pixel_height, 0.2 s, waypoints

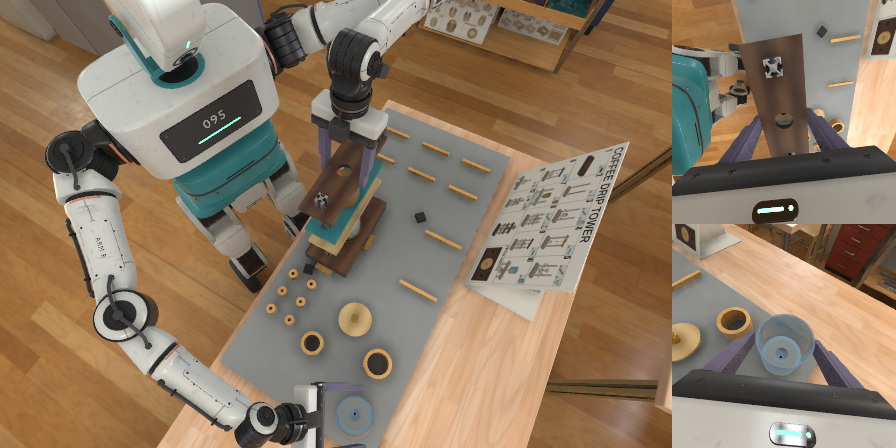R 8 885 -80, 71 71 0, -1 0 -100, 106. L -11 623 396, -8 99 -15, 86 0 -50, 79. Base. Camera 970, -4 91 40, 100 5 0

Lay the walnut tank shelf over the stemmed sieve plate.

R357416085500500500460 L343171347500500500517 B500500500
